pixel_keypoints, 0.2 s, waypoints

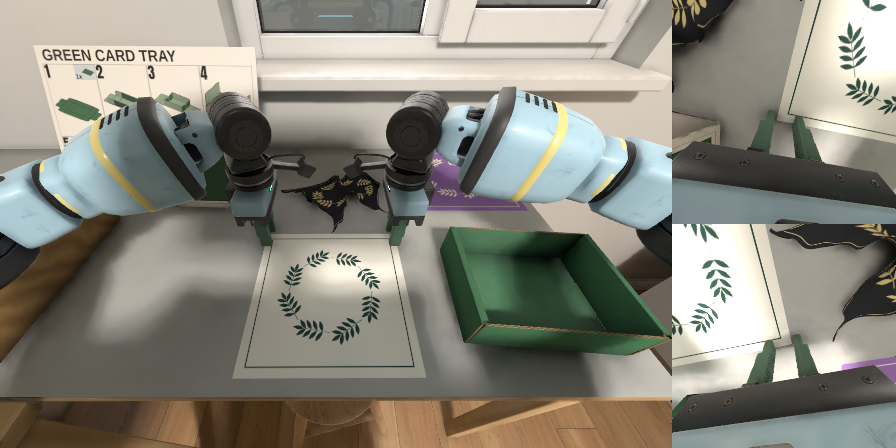R 110 17 486, 0 71 70, -1 -70 71, 26. L -130 17 486, 0 71 70, 1 70 -71, 26. Base. Head 0 46. Camera 1153, 0 -70 -72

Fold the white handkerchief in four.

R568435502 L417435502 B500500500
